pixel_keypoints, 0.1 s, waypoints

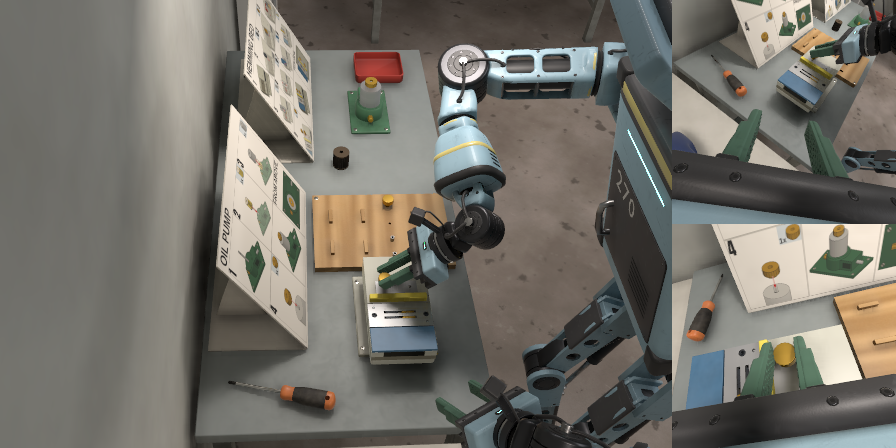R 94 99 1368, -77 45 45, -5 -75 66, 23. L 186 260 1081, -42 -15 89, 87 -36 35, 50. Base. Camera 1193, 3 -66 -75

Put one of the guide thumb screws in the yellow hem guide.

R600535500548583506547570495 L673804499640740499603772499 B500500500
